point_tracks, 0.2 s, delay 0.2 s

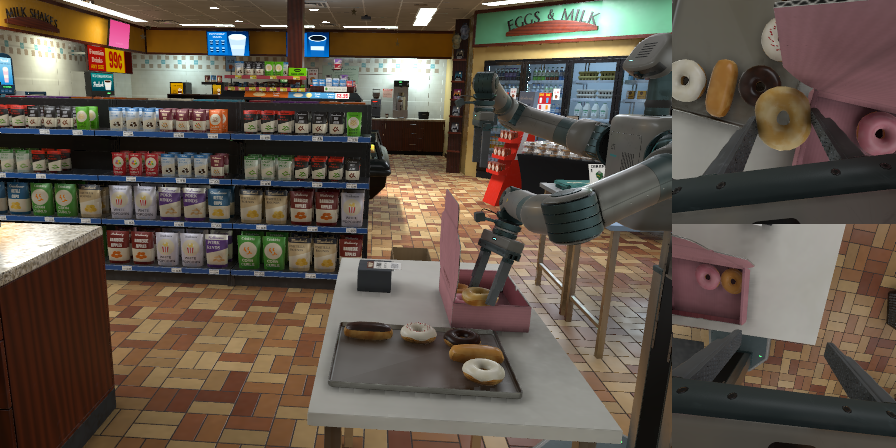R 490 -215 1898, -2 97 23, 6 -23 97, 128. L 385 187 1471, -32 94 13, -29 -22 93, 80. Base. Camera 630, 2 -97 -23
0: (481.4, 124.4, 1.870)
1: (483.0, 162.7, 1.826)
2: (474.7, 157.6, 1.970)
10: (496.6, 251.3, 1.456)
11: (470.8, 287.3, 1.518)
12: (491.1, 300.4, 1.425)
base: (0.000, 0.000, 0.000)

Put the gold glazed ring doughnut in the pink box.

0: (481.6, 124.4, 1.871)
1: (483.2, 162.6, 1.827)
2: (474.8, 157.6, 1.971)
10: (482.7, 241.0, 1.567)
11: (457.3, 277.1, 1.610)
12: (485.5, 287.0, 1.533)
